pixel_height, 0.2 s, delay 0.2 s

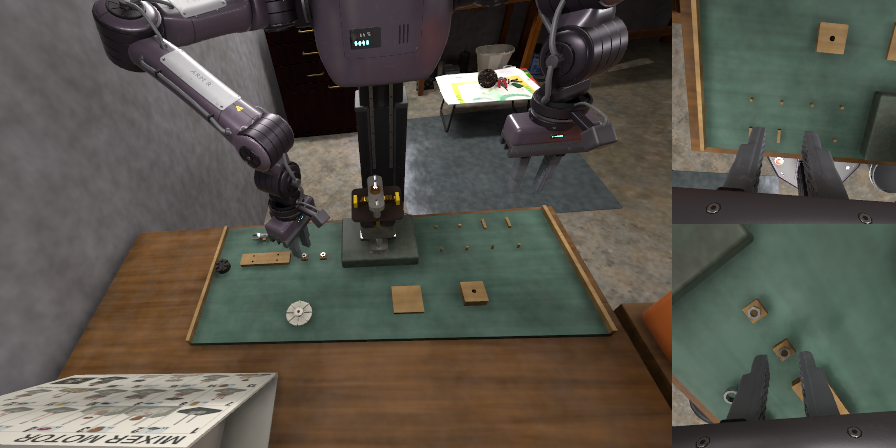R -152 569 456, 0 100 0, -52 0 -86, 24. L 272 393 413, 0 100 0, -100 0 3, 30. Base. Camera 623, -9 74 67, 99 13 0

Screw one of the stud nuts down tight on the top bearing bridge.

R302251037500501500500 L526182230 B500500500
